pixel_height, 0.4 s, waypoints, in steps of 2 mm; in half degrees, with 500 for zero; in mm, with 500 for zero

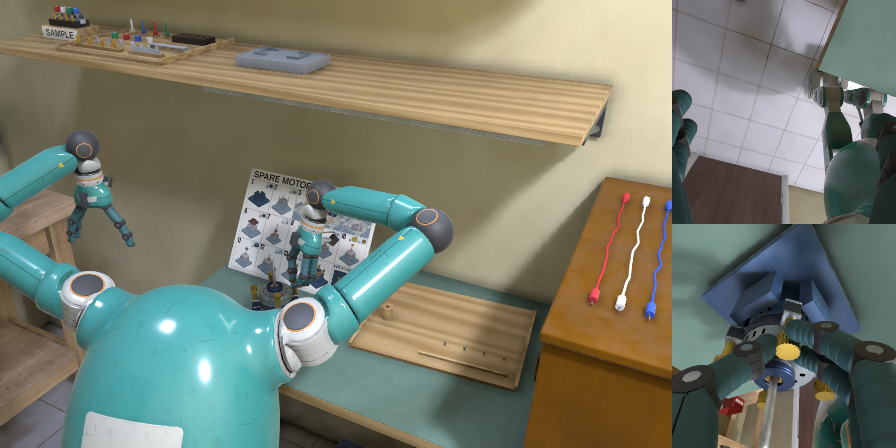R -102 834 1301, -29 96 -6, 50 9 -86, 6, tips 0 -12 145, 12 9 145, -12 14 147. L -565 720 1312, 0 100 0, 98 0 -22, 126, tips 0 75 145, 12 -74 147, -12 -74 147. Camera 1815, 0 46 89, 100 0 0

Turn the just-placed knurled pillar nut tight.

R295279491470597493494t500510496i500497499m500490496 L100237547
